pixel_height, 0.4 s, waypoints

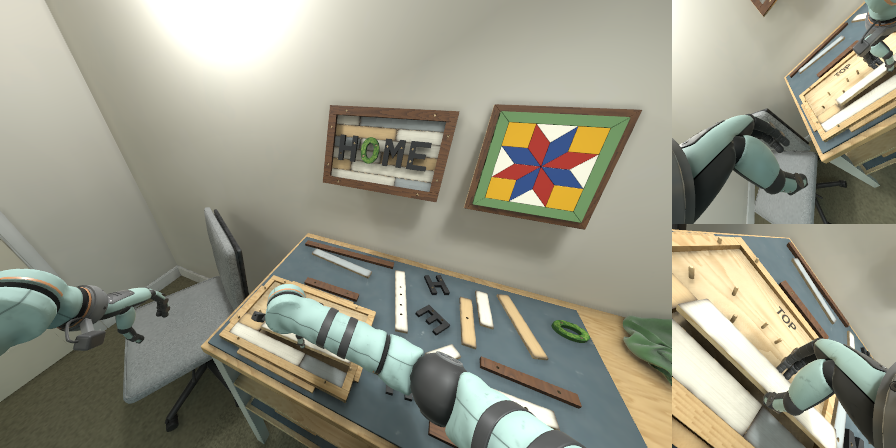R -75 573 341, -4 98 -21, 40 21 89, 30, tips 13 18 104, 18 61 106, 3 61 105. L -367 415 274, 0 100 0, -17 0 -99, 42, tips 13 -12 105, 18 -67 105, 4 -67 105. Base. Head 0 27. Camera 621, 0 54 84, 100 0 0

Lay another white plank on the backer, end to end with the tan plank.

R304337045500500500485t501513497i500493499m500495499 L150323206500500500501t500500500i500500500m500500500 B500500500 E500500
